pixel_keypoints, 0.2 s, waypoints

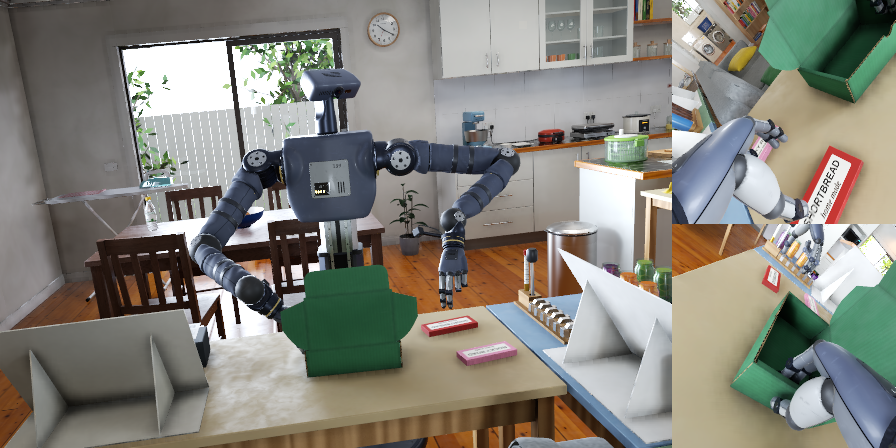R -71 324 1448, 23 95 21, 97 -23 -3, 4, tips 15 33 124, 24 52 125, 6 52 125, -10 41 57, -22 41 51. L 312 204 1536, 10 98 20, 28 -22 93, 78, tips 15 0 124, 24 -93 125, 6 -93 125, -10 -41 65, -21 -39 60. Base. Camera 659, -9 -97 -21

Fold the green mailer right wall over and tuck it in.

R461622501469685501476683501t503525490i497488495m499486492r500500500l500500500 L610545508611599507614615510t500500500i499500500m500499500r500500500l500500499 B500500500
